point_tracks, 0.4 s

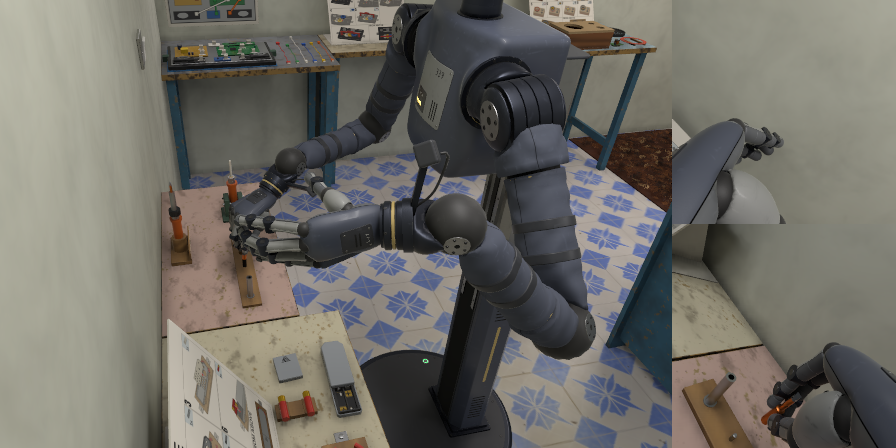R -209 53 1253, -24 90 36, -63 13 -76, 1, tips 15 38 124, 24 56 126, 7 52 125, -10 41 60, -21 41 54. L -72 -29 693, -73 -37 58, 68 -53 51, 96, tips 15 12 123, 21 -106 124, 4 -106 125, -13 -107 122, -28 -104 102. Base. Camera 873, 3 -82 -58
0: (254.7, 198.2, 1.210)
1: (248.1, 245.1, 1.261)
2: (241.4, 246.6, 1.245)
3: (0.015, 0.038, 0.124)
4: (0.024, 0.056, 0.126)
5: (0.007, 0.052, 0.125)
6: (-0.010, 0.041, 0.060)
7: (-0.021, 0.041, 0.054)
10: (348.0, 236.9, 0.624)
11: (310.4, 178.6, 0.723)
12: (243.9, 224.4, 0.663)
13: (0.015, 0.012, 0.123)
14: (0.021, -0.106, 0.124)
15: (0.004, -0.106, 0.125)
16: (-0.013, -0.107, 0.122)
17: (-0.028, -0.104, 0.102)
base: (0.000, 0.000, 0.000)

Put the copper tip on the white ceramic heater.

0: (248.0, 162.1, 1.224)
1: (243.1, 209.7, 1.277)
2: (236.5, 211.0, 1.262)
3: (0.015, 0.044, 0.122)
4: (0.023, 0.051, 0.124)
5: (0.006, 0.051, 0.124)
10: (347.8, 236.8, 0.624)
11: (310.2, 178.5, 0.723)
12: (243.7, 224.4, 0.663)
base: (0.000, 0.000, -0.001)
